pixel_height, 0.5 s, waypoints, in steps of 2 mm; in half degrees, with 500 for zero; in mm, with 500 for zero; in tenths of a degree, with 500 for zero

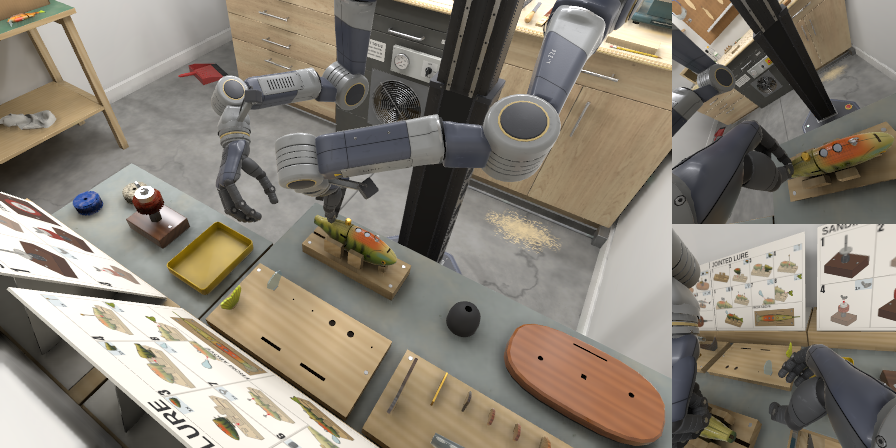R -134 583 561, 62 67 -41, -55 0 -84, 38, tips 15 20 124, 21 73 125, 4 73 125, -13 74 121, -28 76 110. L 4 598 554, -2 100 -4, -36 -4 -93, 0, tips 15 -41 124, 17 -51 125, 6 -45 62, -10 -42 56, -22 -41 51. Base. Camera 1569, 1 75 66, 100 -2 0

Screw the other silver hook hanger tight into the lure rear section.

R262205493501500501501t500500500m500500500r500499500l500500500 L331212488483421499503t501508500i500491500m500501503r500500502l500501503 B500500500
